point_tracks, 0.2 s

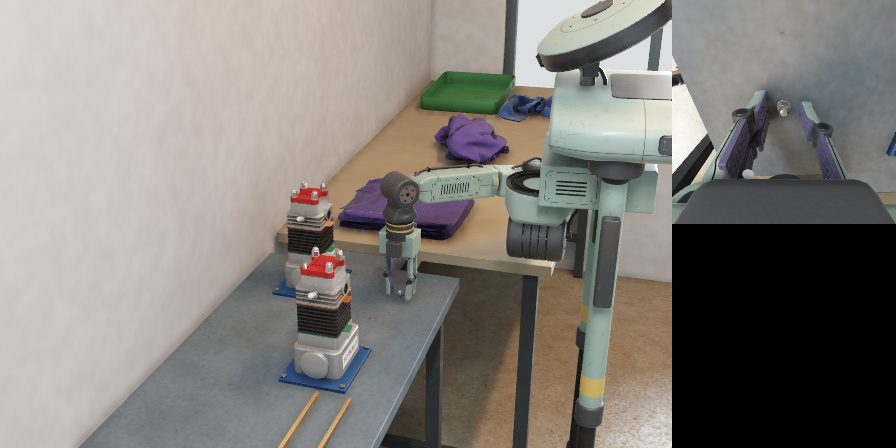R 148 149 2057, 3 91 40, -91 -14 39, 36. Base. Camera 992, -3 -91 -40
0: (398.9, 240.5, 2.008)
1: (410.4, 289.6, 2.046)
2: (387.5, 285.4, 2.067)
base: (0.000, 0.000, 0.000)

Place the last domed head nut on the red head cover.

0: (398.9, 240.4, 2.008)
1: (403.1, 288.2, 2.052)
2: (394.8, 286.7, 2.060)
